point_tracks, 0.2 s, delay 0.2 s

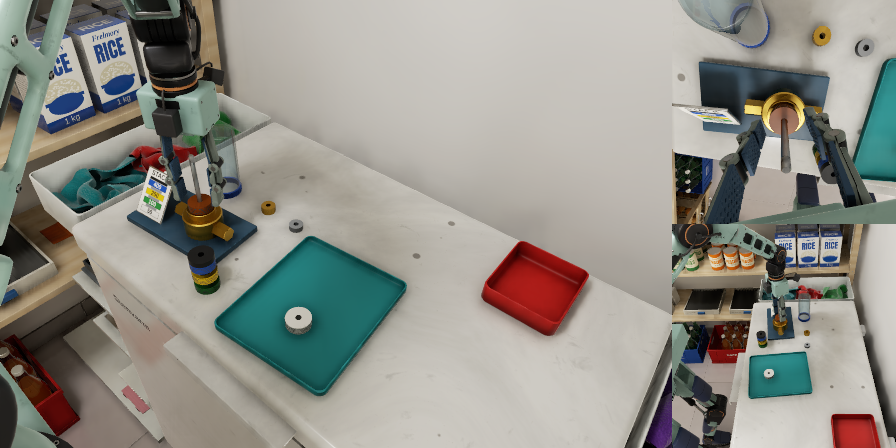R -229 -57 820, -1 76 65, 97 16 -16, 54. Base. Camera 605, 3 -75 -66
0: (182.9, 123.9, 0.742)
1: (175.7, 185.2, 0.826)
2: (217.5, 191.7, 0.814)
base: (0.000, 0.000, 0.000)

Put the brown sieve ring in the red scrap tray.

0: (184.4, 132.2, 0.750)
1: (177.0, 191.8, 0.835)
2: (218.4, 198.4, 0.823)
